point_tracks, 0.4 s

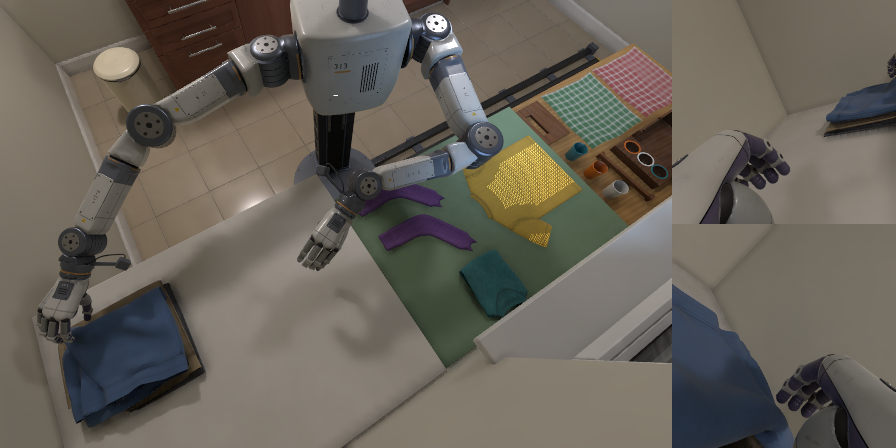R -646 258 786, -24 78 58, -7 59 -81, 47, tips 15 16 125, 21 78 126, 4 78 125, -13 78 122, -28 81 110. L -71 68 809, -48 58 66, 33 -58 75, 57, tips 14 -11 124, 21 -83 125, 4 -83 125, -13 -83 121, -28 -86 109. Base. Camera 914, 3 -37 -93
0: (64.3, 295.3, 0.716)
1: (86.7, 315.0, 0.813)
2: (67.0, 337.9, 0.759)
3: (0.015, 0.016, 0.125)
4: (0.021, 0.078, 0.126)
5: (0.004, 0.078, 0.125)
6: (-0.013, 0.078, 0.122)
7: (-0.028, 0.081, 0.110)
10: (329.2, 222.2, 0.730)
11: (313.1, 240.2, 0.838)
12: (301.5, 259.3, 0.780)
13: (0.014, -0.011, 0.124)
14: (0.021, -0.083, 0.125)
15: (0.004, -0.083, 0.125)
16: (-0.013, -0.083, 0.121)
17: (-0.028, -0.086, 0.109)
base: (0.000, 0.000, 0.000)

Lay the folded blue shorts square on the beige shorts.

0: (61.5, 292.2, 0.708)
1: (86.3, 309.6, 0.811)
2: (64.5, 335.1, 0.753)
3: (0.015, 0.013, 0.125)
4: (0.021, 0.082, 0.126)
5: (0.004, 0.081, 0.125)
6: (-0.013, 0.082, 0.122)
7: (-0.028, 0.084, 0.110)
10: (329.1, 222.2, 0.730)
11: (313.1, 240.1, 0.838)
12: (301.4, 259.3, 0.780)
13: (0.015, -0.011, 0.124)
16: (-0.013, -0.084, 0.121)
base: (0.000, 0.000, -0.001)
